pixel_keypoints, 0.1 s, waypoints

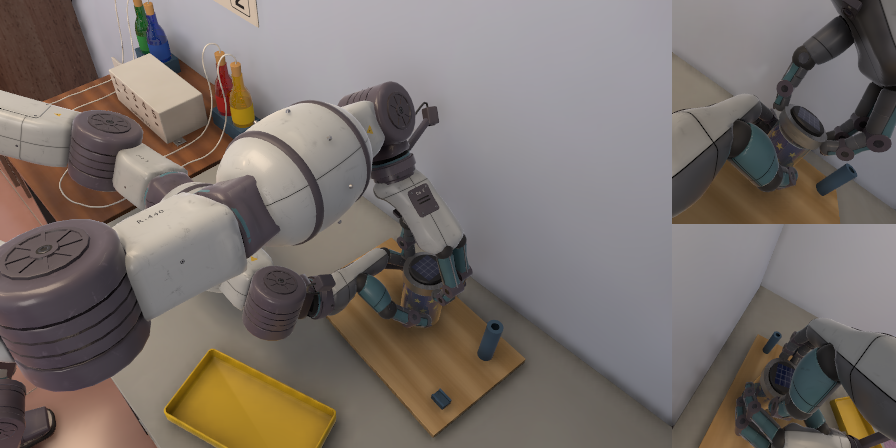R 139 69 863, 3 67 74, 53 61 -58, 66, tips 21 15 153, 34 101 154, 9 101 154. L 142 125 915, 87 47 15, -26 70 -66, 57, tips 22 -25 153, 30 -100 155, 6 -104 154. Camera 809, 0 -68 -74

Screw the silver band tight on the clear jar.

R598485501575543496605589505t504517499i499491499m499492499 L523565498584638505589593494t502476495i500517498m500508499
